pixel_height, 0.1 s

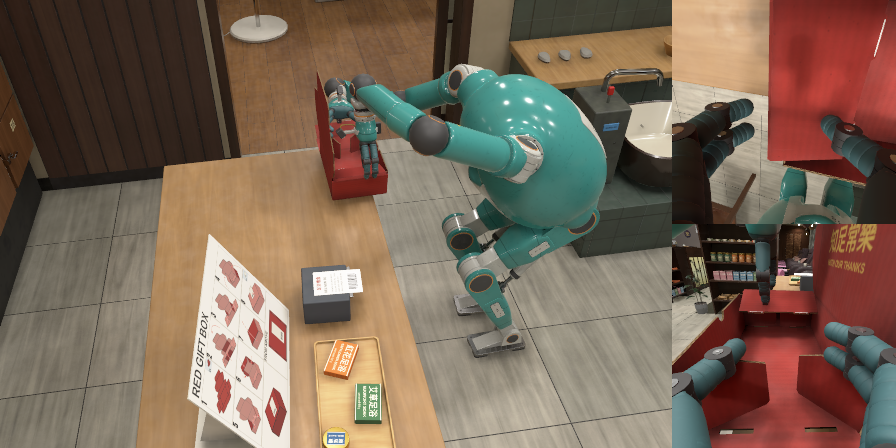R -17 1131 1750, 13 7 -99, -99 -9 -13, 67, tips 0 -42 146, 12 42 147, -12 43 146. L 47 1124 1540, 4 97 -24, -17 25 95, 57, tips 0 41 145, 12 -34 147, -12 -34 147. Base. Camera 1218, -3 65 76, 100 4 0

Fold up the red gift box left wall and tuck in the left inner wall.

R344133076502499498501t500500500i500500500m500499500 L368169090510500501499t500497501i500498500m500498500
